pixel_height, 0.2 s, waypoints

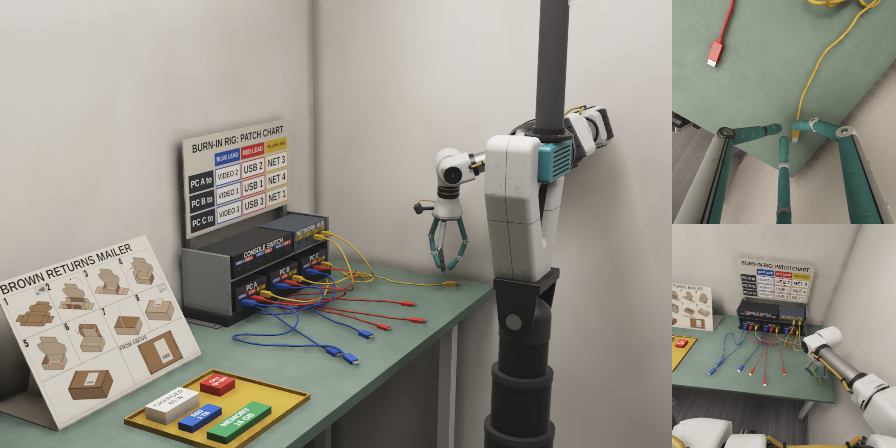R 298 710 2308, -1 100 9, 40 -8 91, 16, tips 0 -10 200, 17 10 200, -12 6 200. Base. Camera 781, 0 25 97, 100 0 0

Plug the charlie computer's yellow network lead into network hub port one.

R447265070501547494500t500500500i500500500m500500500 B500499500
